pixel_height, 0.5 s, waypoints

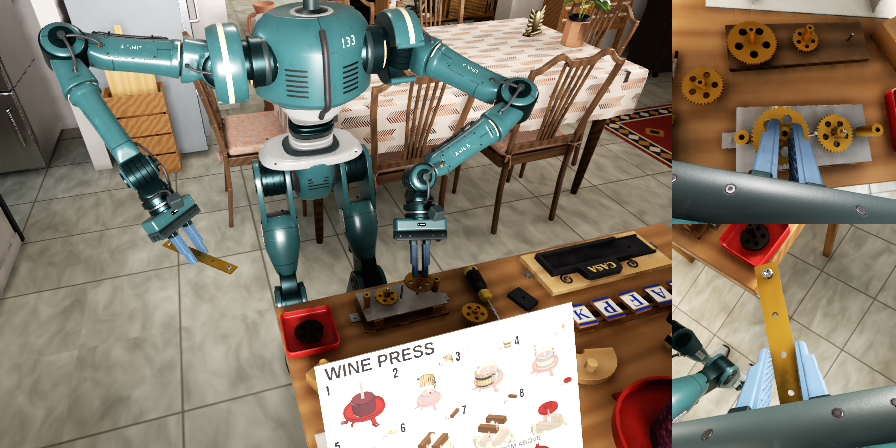R -312 669 759, 45 86 -24, -48 1 -88, 24. L 179 714 744, 2 82 -58, -100 0 -3, 11. Base. Camera 816, -1 61 79, 100 1 0

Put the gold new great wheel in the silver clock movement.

R196253148500500500477 L419275089500500500489 B500500500
